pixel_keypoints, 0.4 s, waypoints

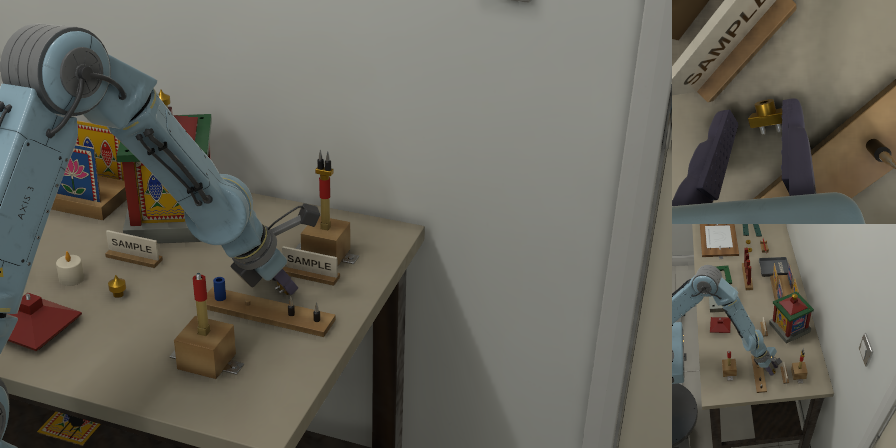R -72 90 1592, 46 57 68, 56 41 -72, 36. Camera 917, -1 -86 -52

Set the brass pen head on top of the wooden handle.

R410523501444581497458599505
